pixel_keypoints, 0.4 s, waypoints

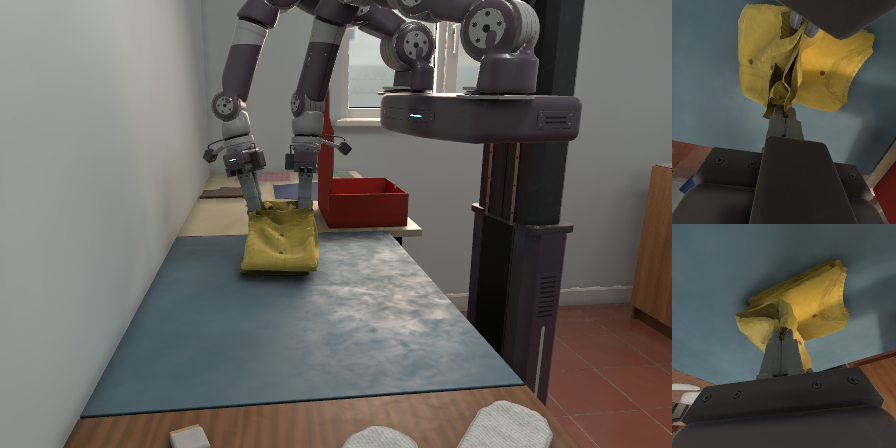R -183 -44 1192, 24 96 14, 27 -20 94, 4. L -70 -42 1192, -4 99 10, -2 -10 100, 5. Base. Camera 403, 1 -97 -25

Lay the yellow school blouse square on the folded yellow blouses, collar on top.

R410420555422494555424492549 L471419554469494548469495554 B500500500
